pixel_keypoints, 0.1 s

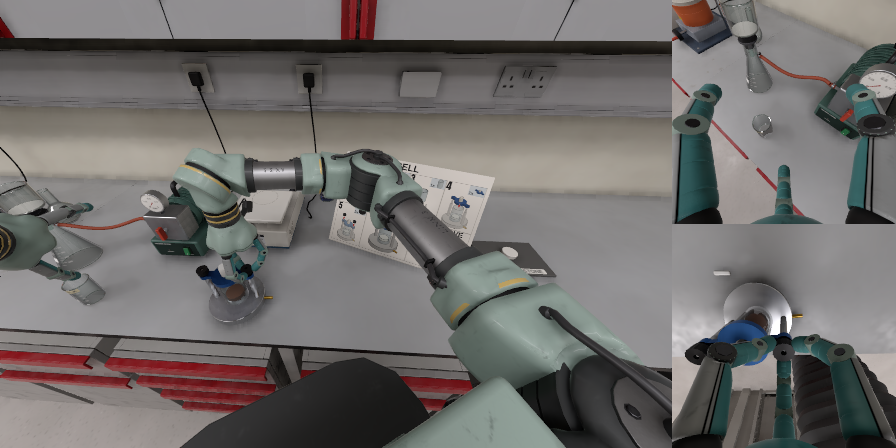R -209 104 520, 0 76 65, 83 36 -43, 20, tips 0 -19 145, 15 10 146, -15 8 145. L -567 31 444, -50 2 87, 51 -80 31, 142, tips 0 82 147, 71 -41 147, -71 -41 147. Base. Head -24 40. Camera 552, 0 -76 -65

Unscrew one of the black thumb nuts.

R394508498404565480415564517t500511495i486491493m514492493 L167526500 B500500500
